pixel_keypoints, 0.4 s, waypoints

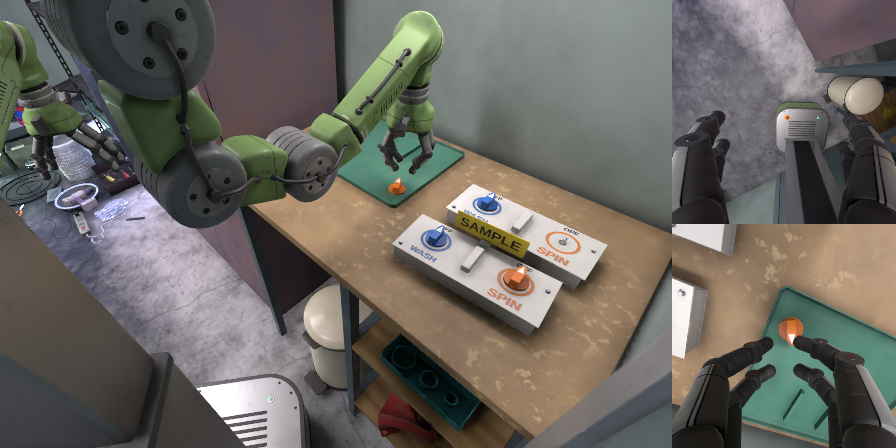R 157 -138 777, 6 72 70, -93 -22 30, 22, tips 18 -19 147, 18 19 147, -18 19 146, -18 -18 146. L -566 -130 774, 5 72 69, 99 -13 6, 126, tips 18 74 147, 18 -74 147, -18 -74 147, -18 74 147. Base. Camera 524, -5 -72 -70

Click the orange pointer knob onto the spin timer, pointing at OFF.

R567341524571415523555412519t500500500i500500500m500500500r500500500 L215338500282407500215418500 B500500500
